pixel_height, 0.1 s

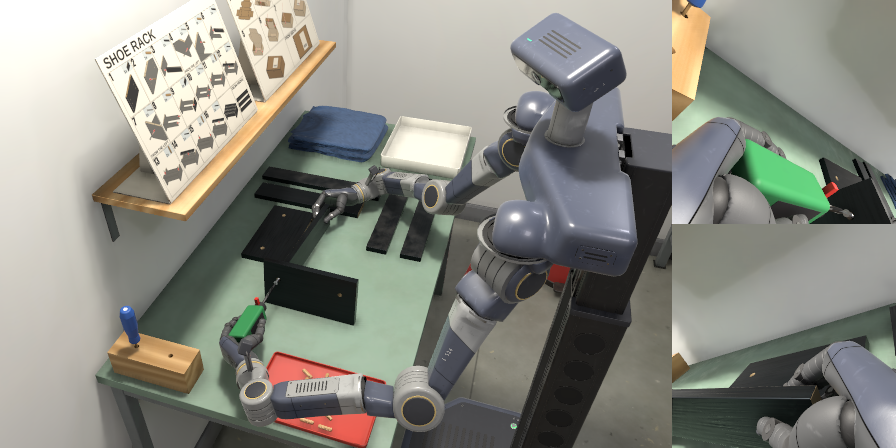R -34 1050 1354, -38 36 -85, -92 -20 33, 7, tips 24 36 123, 18 59 124, 7 57 126, -12 54 121, -28 56 110. L -186 992 901, 31 11 94, 94 -18 -29, 35, tips 15 -23 124, 20 -73 125, 4 -73 125, -13 -68 122, -28 -69 109. Base. Camera 1093, 0 62 79, 100 0 0

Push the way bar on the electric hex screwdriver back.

R322224027501501501493t498544472i502477489m498483492r500494498l500500500 L250321101500501501484t500454478i501532488m501518494r500500500l500500500 B500500500
